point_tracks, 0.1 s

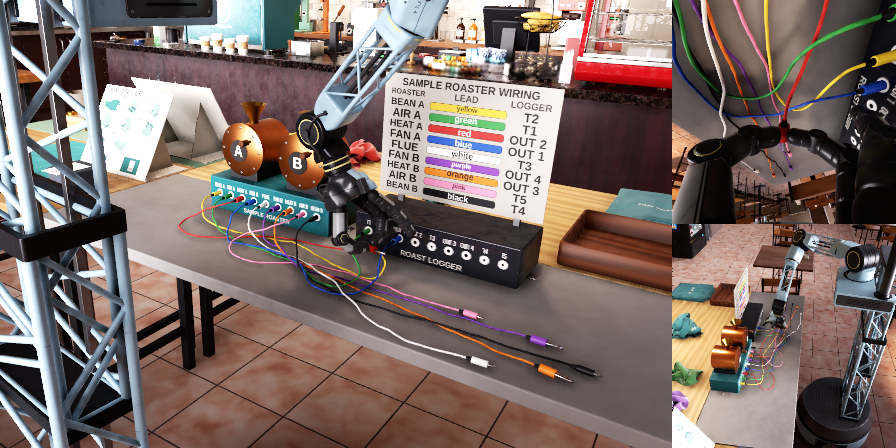R 74 51 1279, 38 91 16, 74 -40 54, 6, tips 0 -16 158, 30 95 176, 0 14 161, -30 94 177. Base. Camera 586, 3 -93 -36
0: (348.8, 195.3, 1.259)
1: (365.1, 249.0, 1.271)
2: (373.7, 243.9, 1.286)
3: (0.000, -0.016, 0.158)
4: (0.030, 0.095, 0.176)
5: (0.000, 0.014, 0.161)
6: (-0.030, 0.094, 0.177)
base: (0.000, 0.000, 0.000)

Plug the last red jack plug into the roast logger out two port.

0: (350.6, 197.5, 1.242)
1: (372.2, 248.0, 1.271)
2: (376.9, 243.1, 1.284)
3: (0.000, -0.001, 0.149)
4: (0.030, 0.094, 0.176)
5: (0.000, -0.009, 0.146)
